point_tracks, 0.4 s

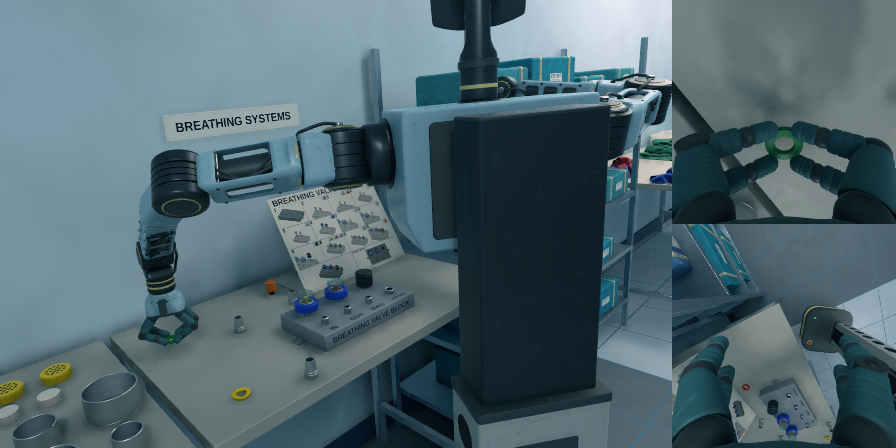R 442 -125 1233, 9 96 25, 27 22 -94, 112, tips 19 -66 131, 19 66 131, -19 66 131, -19 -66 131. L -376 276 1077, 9 96 25, 96 -15 23, 10, tips 19 14 108, 19 -13 108, -19 -13 108, -19 14 108. Base. Camera 525, -9 -96 -25
0: (502.4, 129.3, 1.203)
1: (488.1, 172.5, 1.295)
2: (518.4, 178.7, 1.172)
3: (0.019, -0.066, 0.131)
4: (0.019, 0.066, 0.131)
5: (-0.019, 0.066, 0.131)
6: (-0.019, -0.066, 0.131)
10: (162.3, 294.5, 1.047)
11: (178.6, 341.3, 1.081)
12: (164.9, 344.0, 1.074)
13: (0.019, 0.014, 0.108)
14: (0.019, -0.013, 0.108)
15: (-0.019, -0.013, 0.108)
16: (-0.019, 0.014, 0.108)
base: (0.000, 0.000, 0.000)

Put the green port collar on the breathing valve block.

0: (503.0, 129.3, 1.203)
1: (488.5, 172.5, 1.295)
2: (519.0, 178.8, 1.171)
10: (207.6, 269.3, 1.055)
11: (219.8, 317.8, 1.083)
12: (211.5, 318.1, 1.086)
13: (0.019, 0.012, 0.108)
14: (0.019, -0.010, 0.107)
15: (-0.019, -0.011, 0.107)
16: (-0.019, 0.011, 0.107)
